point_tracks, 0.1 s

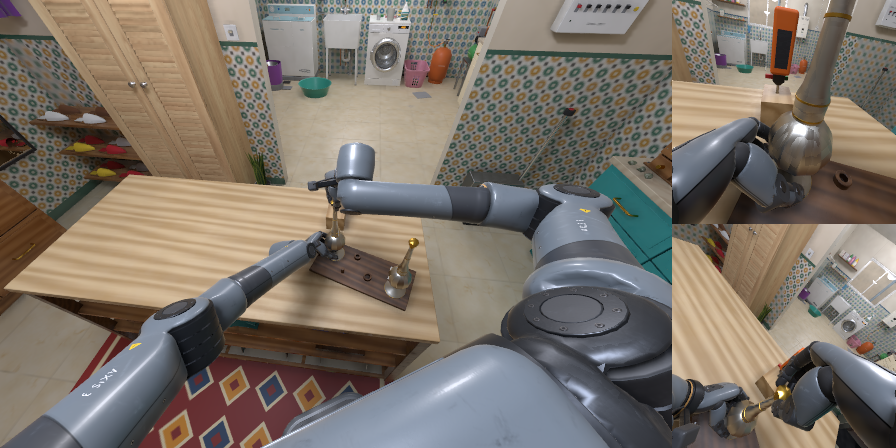R -4 -60 680, -1 67 74, -24 -72 65, 15, tips 16 31 123, 25 63 124, 6 63 124, -14 42 57. L -11 95 863, 69 48 55, 8 70 -71, 25, tips 22 -18 124, 26 -74 124, 6 -44 69, -13 -42 61. Base. Camera 740, 0 -66 -75
0: (333.9, 166.1, 0.591)
1: (335.2, 206.1, 0.669)
2: (332.3, 197.7, 0.692)
3: (0.016, 0.031, 0.123)
4: (0.025, 0.063, 0.124)
5: (0.006, 0.063, 0.124)
6: (-0.014, 0.042, 0.057)
10: (307.0, 234.5, 0.797)
11: (332.5, 254.4, 0.847)
12: (331.6, 244.7, 0.879)
13: (0.022, -0.018, 0.124)
14: (0.026, -0.074, 0.124)
15: (0.006, -0.044, 0.069)
16: (-0.013, -0.042, 0.061)
base: (0.000, 0.000, 0.000)

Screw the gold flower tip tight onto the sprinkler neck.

0: (333.7, 166.2, 0.596)
1: (334.0, 204.1, 0.678)
2: (333.5, 199.2, 0.692)
3: (0.018, 0.046, 0.118)
4: (0.024, 0.056, 0.122)
5: (0.006, 0.055, 0.121)
6: (-0.013, 0.042, 0.056)
10: (307.2, 237.2, 0.804)
11: (331.8, 255.6, 0.860)
12: (331.3, 249.2, 0.881)
13: (0.018, -0.027, 0.122)
14: (0.026, -0.067, 0.124)
